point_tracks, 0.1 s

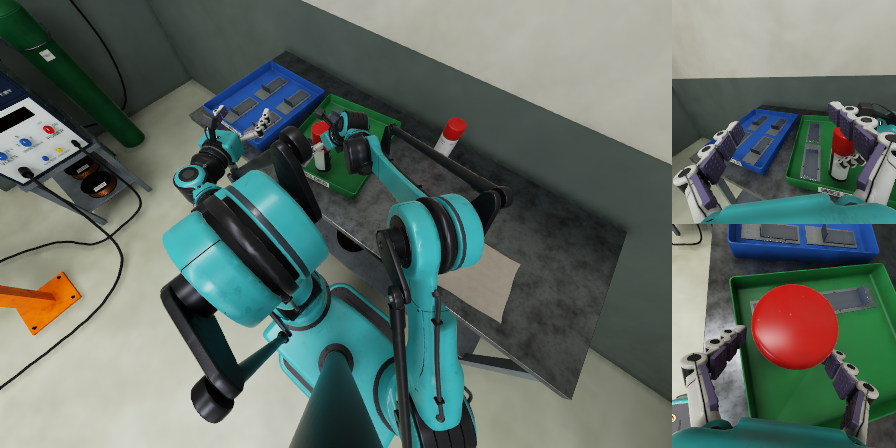R -48 -282 858, -36 -10 93, 80 -54 25, 102. L -237 -300 632, 24 -85 47, 97 16 -19, 116. Camera 786, 0 -42 -91
0: (333.7, 136.5, 0.747)
1: (307.5, 152.2, 0.843)
2: (335.4, 136.5, 0.873)
10: (224.4, 140.7, 0.576)
11: (268.7, 111.4, 0.619)
12: (222.6, 107.6, 0.646)

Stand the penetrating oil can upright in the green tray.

0: (347.1, 139.3, 0.712)
1: (318.4, 154.9, 0.809)
2: (347.4, 139.0, 0.839)
10: (224.5, 140.8, 0.575)
11: (268.8, 111.5, 0.619)
12: (222.6, 107.7, 0.645)
